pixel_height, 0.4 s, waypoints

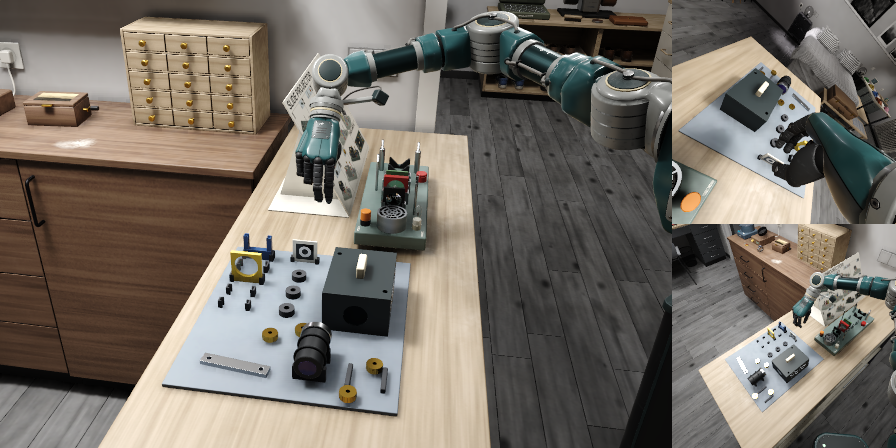R -8 543 1095, -1 100 -1, -16 -1 -99, 20, tips 15 30 125, 24 64 126, 6 65 125, -10 40 66, -22 39 60. Base. Camera 695, 1 49 87, 100 -2 0

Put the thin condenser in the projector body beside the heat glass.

R251223128501498500500t500500500i500500500r500500500l500500500 B500500500
